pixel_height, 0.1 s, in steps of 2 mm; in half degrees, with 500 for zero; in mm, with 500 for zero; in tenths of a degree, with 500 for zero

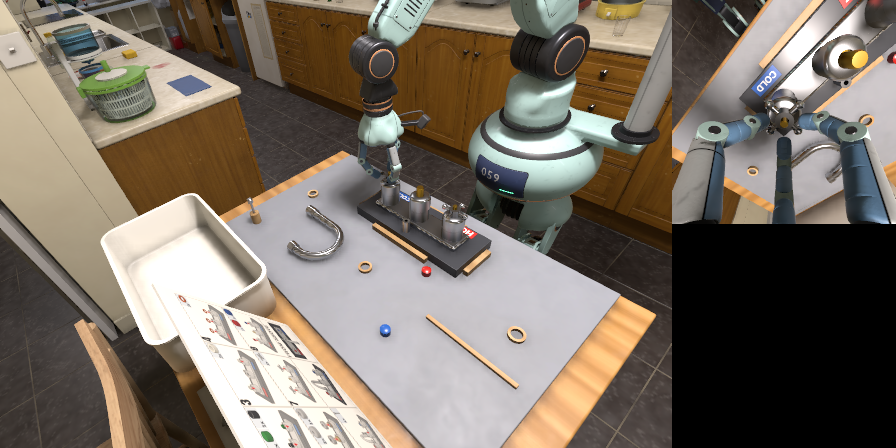R 56 477 704, 5 100 -1, -58 2 -81, 31, tips 0 -27 146, 23 14 146, -14 8 145. Base. Camera 1472, -8 66 75, 99 12 0

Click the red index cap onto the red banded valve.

R383165506500500499507t500500500i501501501m492505501 B500500500
